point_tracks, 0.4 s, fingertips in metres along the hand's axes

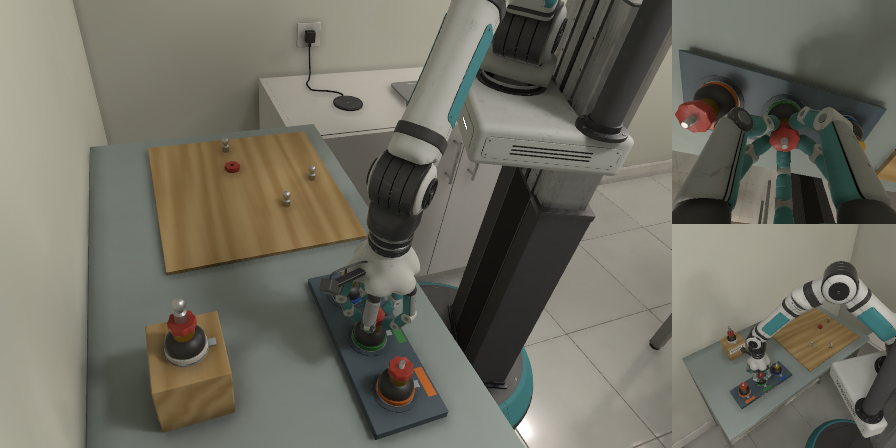R 60 141 766, -9 76 64, 31 -59 75, 30, tips 0 -23 146, 23 -8 146, 14 19 146, -14 18 146, -22 -7 146. Base. Camera 668, 8 -77 -64
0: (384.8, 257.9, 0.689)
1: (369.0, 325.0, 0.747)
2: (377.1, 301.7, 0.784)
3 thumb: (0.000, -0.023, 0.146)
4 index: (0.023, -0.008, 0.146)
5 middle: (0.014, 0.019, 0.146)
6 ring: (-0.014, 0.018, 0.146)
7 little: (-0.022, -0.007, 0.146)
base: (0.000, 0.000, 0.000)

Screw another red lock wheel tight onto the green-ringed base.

0: (384.3, 258.6, 0.689)
1: (371.1, 327.2, 0.746)
2: (374.4, 300.6, 0.787)
3 thumb: (0.000, -0.026, 0.146)
4 index: (0.025, -0.010, 0.146)
5 middle: (0.016, 0.021, 0.147)
6 ring: (-0.015, 0.021, 0.146)
7 little: (-0.025, -0.008, 0.146)
